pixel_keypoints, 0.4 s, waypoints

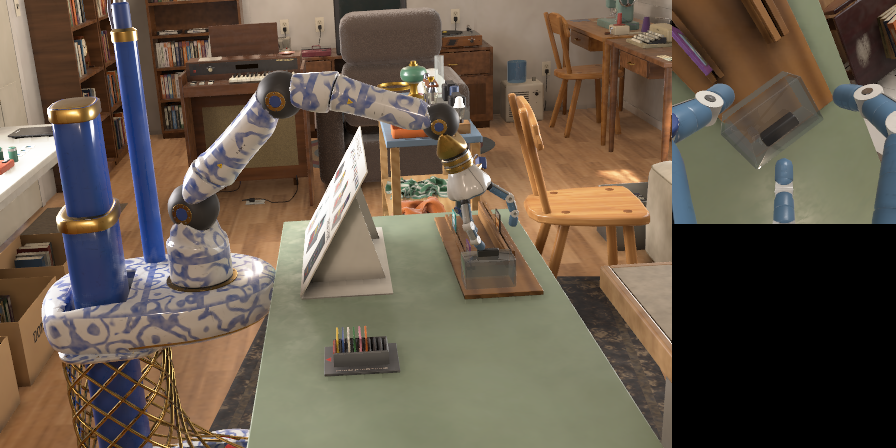R 312 14 1781, 42 86 29, 45 8 -89, 88, tips 0 -52 147, 45 26 146, -45 26 147. Base. Camera 721, -6 -94 -32

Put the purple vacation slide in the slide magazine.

R617421547620490547652497547t500501500i500500500m499501500 B500500500
